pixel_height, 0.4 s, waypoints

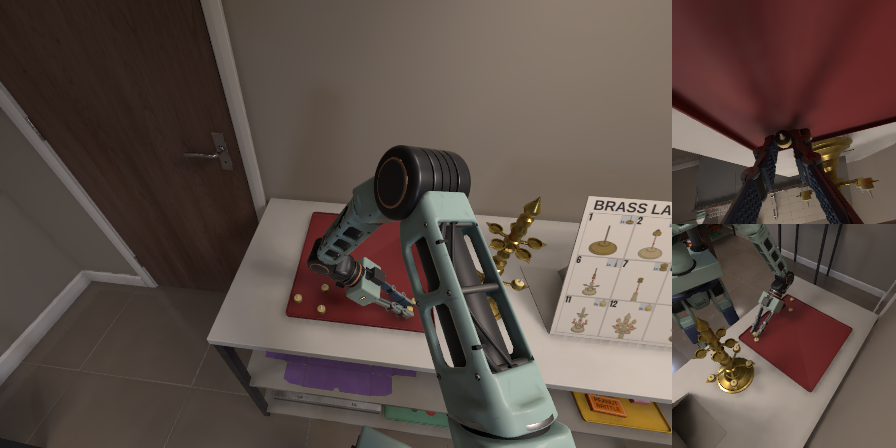R 185 697 392, 76 64 -10, 13 0 99, 21. Camera 726, 0 70 71, 100 0 0

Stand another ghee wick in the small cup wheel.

R406300057501501505499
